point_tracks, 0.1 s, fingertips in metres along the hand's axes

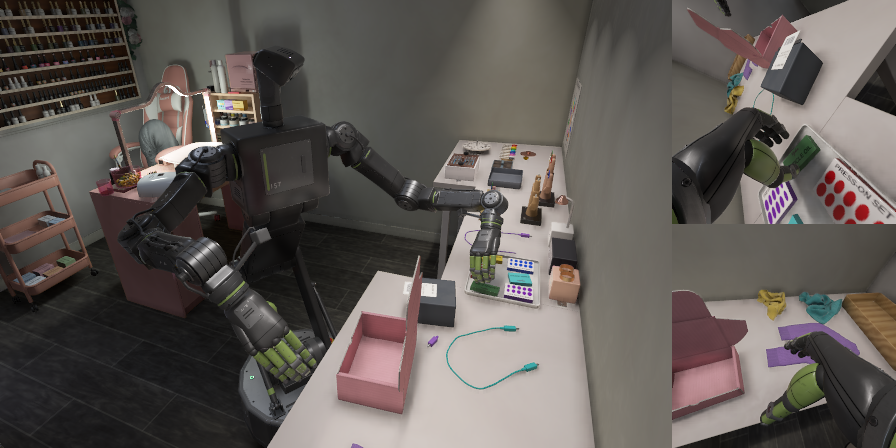R -79 218 743, 39 61 69, 56 43 -71, 96, tips 15 -12 123, 21 106 124, 4 106 125, -13 107 122, -28 104 102. L 443 152 1224, 20 95 24, 66 -31 69, 42, tips 15 -18 125, 21 -75 126, 4 -75 126, -13 -76 122, -28 -78 109. Base. Camera 774, -5 -89 -46
0: (257.5, 311.7, 0.661)
1: (277.0, 323.0, 0.784)
2: (307.9, 363.7, 0.702)
3 thumb: (0.015, -0.012, 0.123)
4 index: (0.021, 0.106, 0.124)
5 middle: (0.004, 0.106, 0.125)
6 ring: (-0.013, 0.107, 0.122)
7 little: (-0.028, 0.104, 0.102)
10: (477.5, 236.0, 1.195)
11: (486.1, 269.6, 1.245)
12: (477.7, 277.7, 1.202)
13 thumb: (0.015, -0.018, 0.125)
14 index: (0.021, -0.075, 0.126)
15 middle: (0.004, -0.075, 0.126)
16 ring: (-0.013, -0.076, 0.122)
17 little: (-0.028, -0.078, 0.109)
base: (0.000, 0.000, 0.000)

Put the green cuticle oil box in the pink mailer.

0: (257.6, 311.7, 0.661)
1: (277.0, 322.9, 0.784)
2: (307.9, 363.7, 0.702)
10: (479.5, 237.3, 1.188)
11: (487.0, 270.0, 1.245)
12: (480.3, 279.1, 1.198)
14 index: (0.021, -0.077, 0.126)
15 middle: (0.004, -0.076, 0.126)
16 ring: (-0.013, -0.077, 0.122)
